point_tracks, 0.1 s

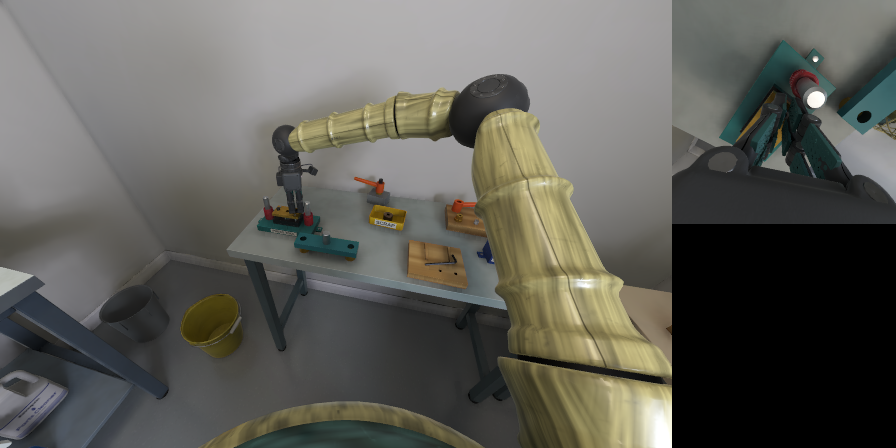R -141 -59 793, 0 79 62, 13 61 -78, 7. Camera 1384, 0 -79 -62
0: (291.1, 175.0, 0.719)
1: (295.2, 204.1, 0.803)
2: (295.2, 208.3, 0.782)

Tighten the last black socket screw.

0: (291.5, 175.1, 0.719)
1: (295.6, 203.4, 0.807)
2: (295.6, 208.8, 0.780)
